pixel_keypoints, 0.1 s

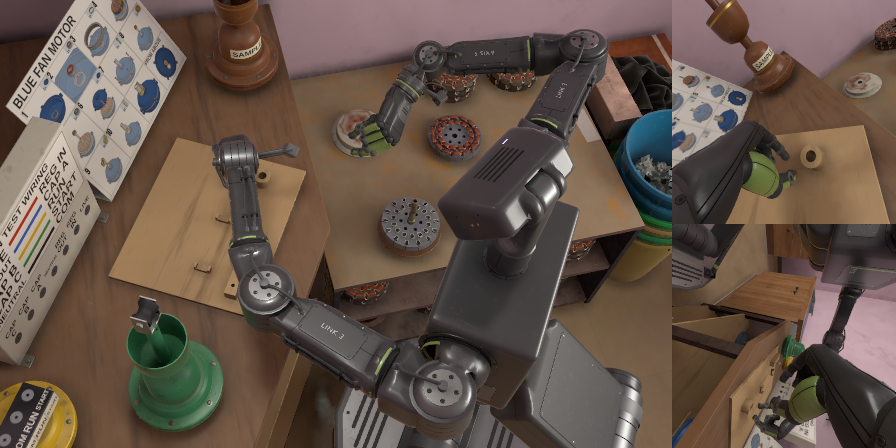R 41 -167 1624, -86 34 39, 11 86 -50, 14, tips 15 27 125, 15 67 126, 6 44 75, -10 40 66, -22 39 60. L -192 -107 1658, -2 51 86, 24 84 -49, 7, tips 15 -31 124, 16 -62 126, 6 -44 74, -10 -40 66, -21 -39 60. Base. Camera 1433, 3 -51 -86

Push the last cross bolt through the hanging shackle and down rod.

R570344500518366501520389499t500500500i500500500m500500500r500500500l500500500 L403373501409433500407415502t500500500i500500500m500500500l500500499 B500500500
